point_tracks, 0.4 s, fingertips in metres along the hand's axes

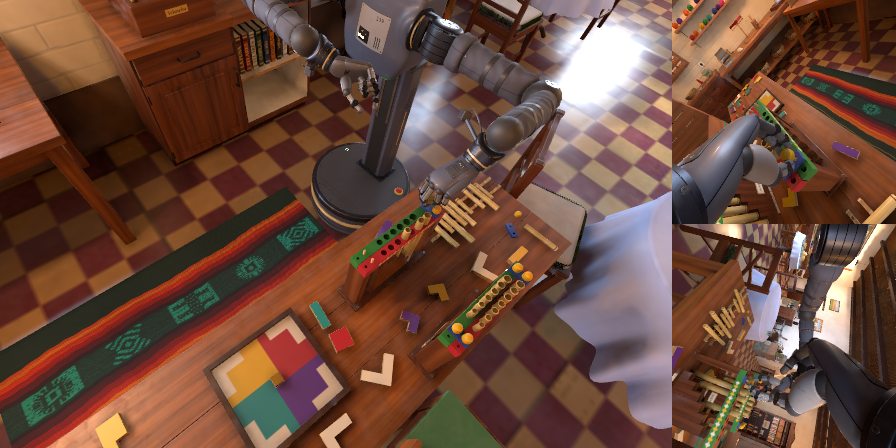R 80 -302 916, 33 94 -4, 92 -31 25, 14, tips 15 27 124, 15 67 125, 6 43 74, -10 40 66, -21 39 60. L 242 -65 892, -8 53 84, 90 -32 29, 11, tips 15 -35 124, 24 -62 125, 6 -59 125, -10 -43 56, -22 -42 51. Base. Camera 1730, 8 -53 -84
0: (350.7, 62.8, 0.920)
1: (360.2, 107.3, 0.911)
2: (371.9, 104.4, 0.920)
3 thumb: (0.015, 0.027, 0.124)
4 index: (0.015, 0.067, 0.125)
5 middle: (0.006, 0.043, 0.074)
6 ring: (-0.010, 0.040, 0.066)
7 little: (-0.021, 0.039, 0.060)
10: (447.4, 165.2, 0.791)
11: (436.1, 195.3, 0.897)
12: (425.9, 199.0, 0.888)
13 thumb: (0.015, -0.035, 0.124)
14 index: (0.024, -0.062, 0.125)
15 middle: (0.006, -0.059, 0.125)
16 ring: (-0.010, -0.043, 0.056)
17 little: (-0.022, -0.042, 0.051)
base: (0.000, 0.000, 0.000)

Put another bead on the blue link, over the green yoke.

0: (350.7, 62.8, 0.920)
1: (360.1, 107.4, 0.911)
2: (371.9, 104.4, 0.920)
3 thumb: (0.015, 0.026, 0.124)
5 middle: (0.006, 0.044, 0.074)
7 little: (-0.021, 0.039, 0.059)
10: (448.7, 167.0, 0.794)
11: (434.1, 196.9, 0.899)
12: (427.6, 199.2, 0.893)
13 thumb: (0.016, -0.044, 0.121)
14 index: (0.023, -0.056, 0.123)
15 middle: (0.005, -0.055, 0.123)
17 little: (-0.021, -0.041, 0.052)
